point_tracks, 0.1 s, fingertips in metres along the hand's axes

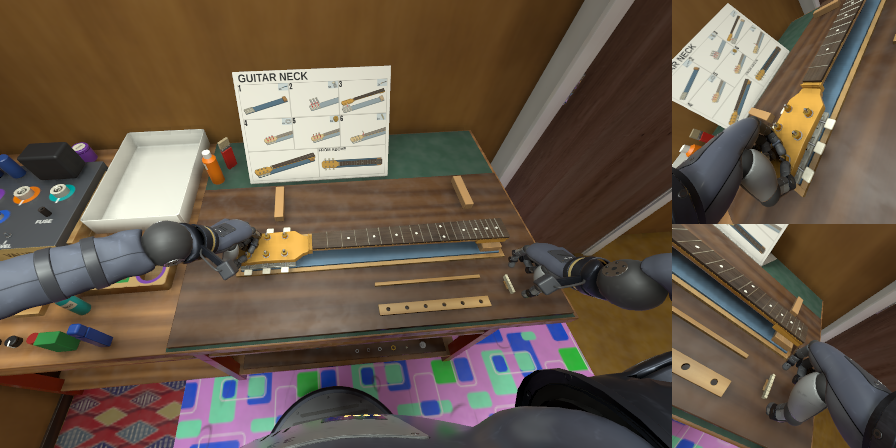R 407 118 637, 0 59 81, -7 -81 58, 36, tips 15 11 125, 15 82 126, 6 43 74, -10 40 66, -22 39 60. L -204 74 671, 1 57 82, -50 72 -49, 2, tips 18 -32 106, 19 -56 108, 6 -43 73, -10 -40 65, -21 -39 59. Base. Head -9 54. Camera 1491, 0 -59 -81
0: (551.8, 248.6, 0.540)
1: (524.5, 288.4, 0.621)
2: (513.3, 265.1, 0.654)
3 thumb: (0.015, 0.011, 0.125)
4 index: (0.015, 0.082, 0.126)
5 middle: (0.006, 0.043, 0.074)
6 ring: (-0.010, 0.040, 0.066)
7 little: (-0.022, 0.039, 0.060)
10: (231.8, 225.8, 0.572)
11: (244.4, 258.4, 0.665)
12: (250.7, 251.1, 0.676)
13 thumb: (0.018, -0.032, 0.106)
14 index: (0.019, -0.056, 0.108)
15 middle: (0.006, -0.043, 0.073)
16 ring: (-0.010, -0.040, 0.065)
17 little: (-0.021, -0.039, 0.059)
base: (0.000, 0.000, 0.000)
head: (-0.157, 0.943)

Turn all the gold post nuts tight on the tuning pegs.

0: (552.0, 248.7, 0.540)
1: (524.6, 288.6, 0.621)
2: (513.3, 265.2, 0.654)
6 ring: (-0.010, 0.040, 0.067)
7 little: (-0.021, 0.040, 0.060)
10: (231.4, 226.0, 0.572)
11: (244.4, 258.2, 0.666)
12: (250.2, 251.7, 0.675)
13 thumb: (0.021, -0.055, 0.093)
14 index: (0.024, -0.037, 0.093)
15 middle: (0.006, -0.043, 0.071)
16 ring: (-0.010, -0.040, 0.063)
17 little: (-0.021, -0.039, 0.057)
